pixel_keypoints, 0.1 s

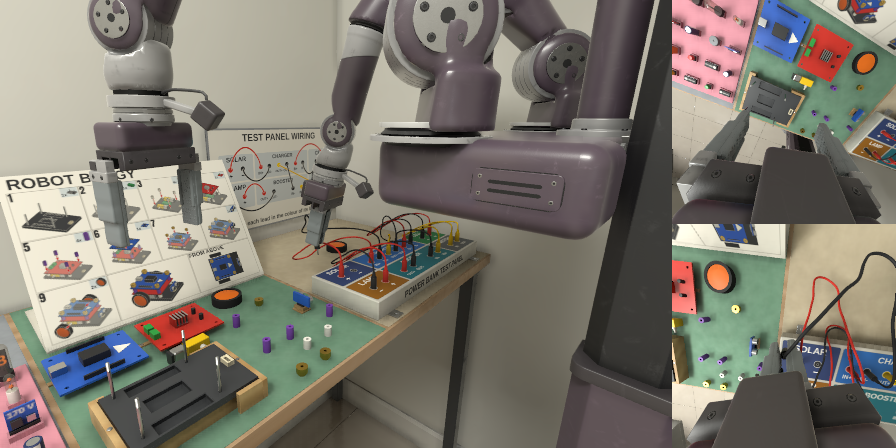R -44 29 763, -22 93 29, 40 -19 90, 12. L -223 0 454, -1 96 28, 47 -24 85, 94. Base. Camera 358, 1 -96 -27

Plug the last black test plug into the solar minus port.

R503423512489506517493503510 L310351499359484499278517499
